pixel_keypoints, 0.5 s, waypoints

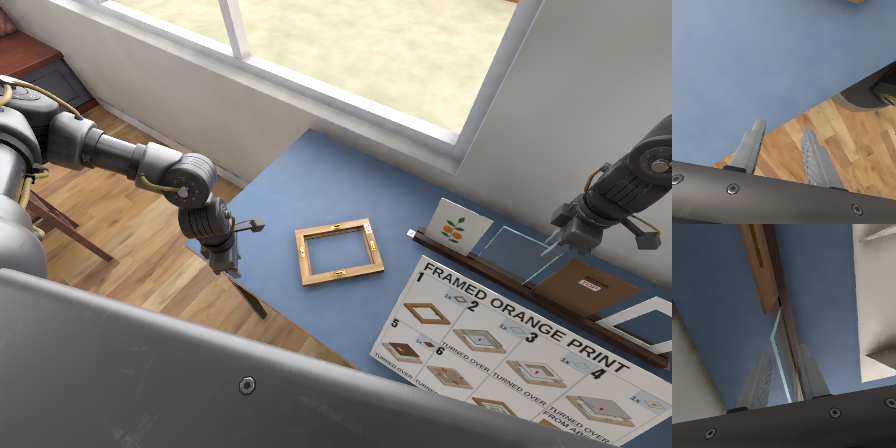R 464 53 630, -2 57 82, -55 68 -48, 29. L -248 103 726, 0 55 84, 19 82 -54, 40. Base. Camera 745, 0 -55 -84

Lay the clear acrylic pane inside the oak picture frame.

R750490513711533500709543522 L384524500
